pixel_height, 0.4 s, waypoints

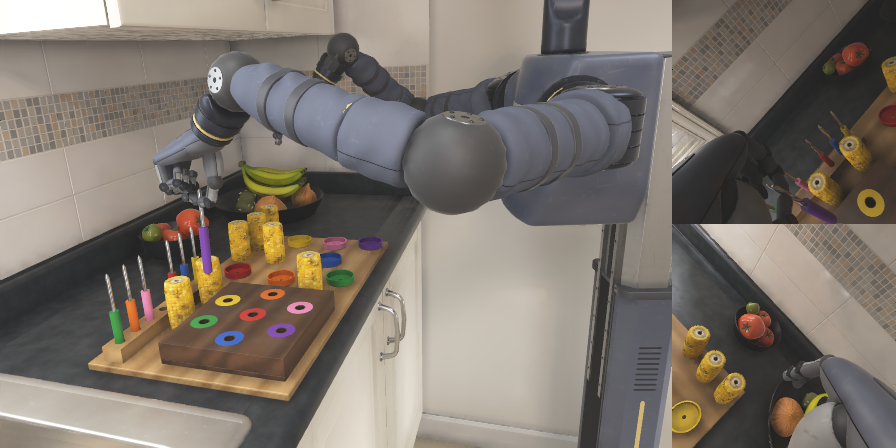R -89 190 1265, 0 100 0, -100 0 8, 96, tips 15 -12 123, 23 106 124, 6 106 125, -10 40 66, -21 39 60. L -220 211 768, -10 99 5, 82 11 -57, 0, tips 18 -37 106, 19 -53 108, 6 -44 64, -10 -41 58, -21 -42 53. Base. Camera 437, -2 31 95, 100 6 0

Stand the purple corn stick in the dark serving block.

R302138246t500500500i500500500m500500500r499500500l500500500 L268221219499467499500t501496498i501504498m500500500r500500501l501501500 B500500500
